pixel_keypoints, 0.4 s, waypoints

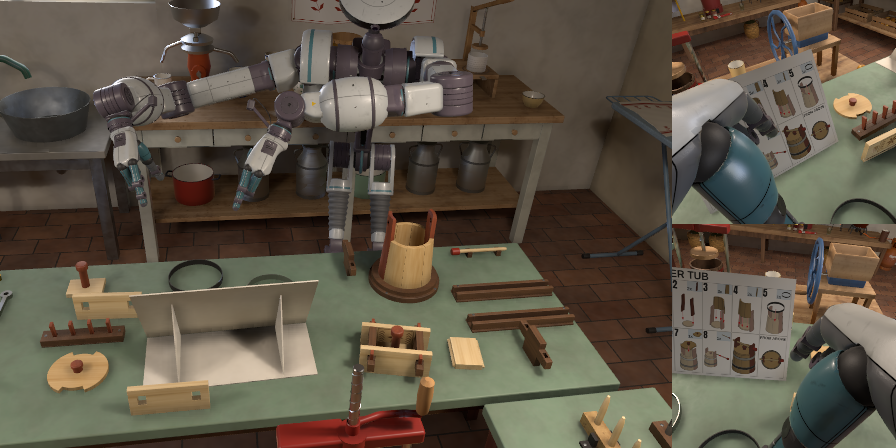R -494 -97 1602, 37 79 48, -5 53 -84, 85, tips 22 -14 152, 22 129 153, 9 54 93. L -249 -86 1595, -47 73 49, 5 -53 84, 85, tips 21 14 152, 22 -129 153, 8 -54 93. Base. Camera 1121, 5 -84 -54

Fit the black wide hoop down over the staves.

R292387499322431499310459499t500500500i500500500m500500500 L425397499411437497403464501t501500500i500500500m500500500 B500500468
